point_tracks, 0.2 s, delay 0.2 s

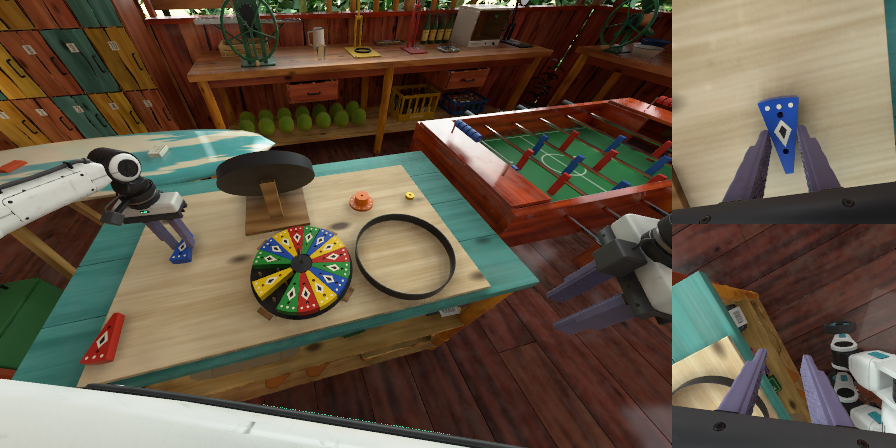R 378 144 373, 0 66 75, -38 70 -61, 45. L -437 55 637, 0 66 75, -99 12 -10, 34. Base. Head 7 49. Camera 558, 0 -66 -75
0: (634.9, 274.3, 0.282)
1: (557.6, 292.1, 0.392)
2: (566.9, 328.4, 0.353)
10: (156.1, 213.0, 0.547)
11: (171.2, 243.5, 0.634)
12: (191.3, 241.2, 0.640)
base: (0.000, 0.000, 0.000)
head: (0.120, 0.851)

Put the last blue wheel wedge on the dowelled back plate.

10: (150.5, 205.8, 0.528)
11: (168.9, 238.1, 0.616)
12: (185.8, 236.1, 0.620)
